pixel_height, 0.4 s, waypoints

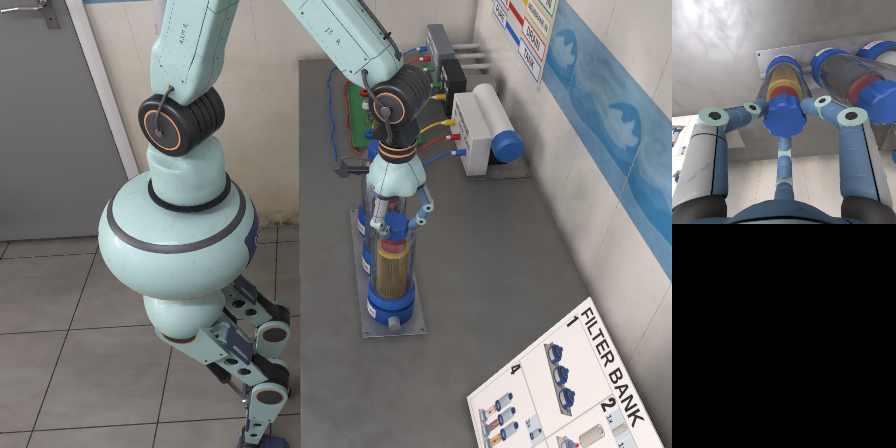R 78 691 750, 0 100 0, 56 0 83, 43, tips 0 -28 146, 26 14 146, -26 16 146. Base. Camera 931, -2 68 74, 100 3 0

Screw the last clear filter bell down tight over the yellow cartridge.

R393222240500600500485t500523490i472485485m529483485 B500500500
